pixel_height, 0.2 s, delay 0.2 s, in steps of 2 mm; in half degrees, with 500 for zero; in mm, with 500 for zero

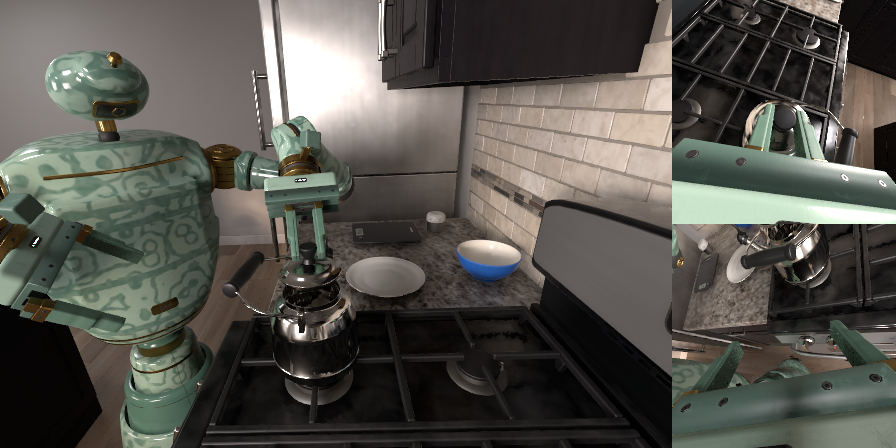R -301 226 386, 64 66 39, 23 31 -92, 110. L -49 200 422, 11 62 -78, -99 1 -13, 25. Camera 1362, -2 36 93, 100 5 0

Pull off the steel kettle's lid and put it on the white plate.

R122285568 L307249581500500500475
